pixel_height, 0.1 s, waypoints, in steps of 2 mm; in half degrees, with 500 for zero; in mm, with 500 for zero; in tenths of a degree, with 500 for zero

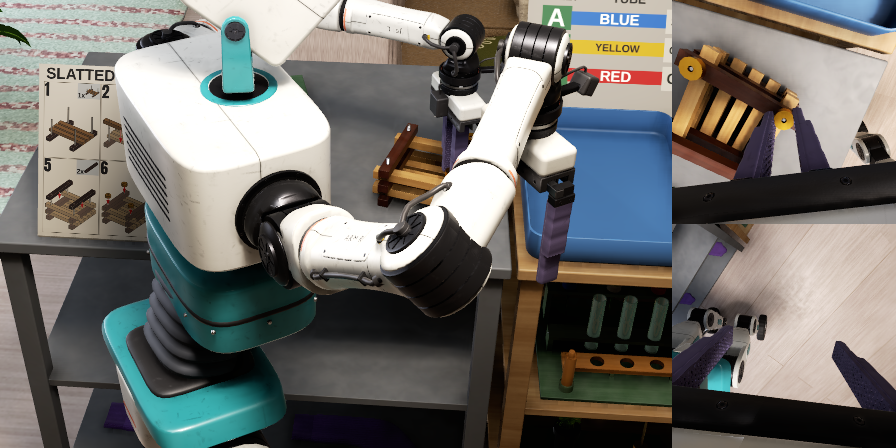R 221 846 1087, 0 100 0, 45 0 -89, 128. L 208 1115 1636, 0 100 0, 31 0 -95, 23. Base. Camera 2033, 0 60 80, 100 0 0

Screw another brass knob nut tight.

R514238593500500500500 L451172454500585500477 B500500500
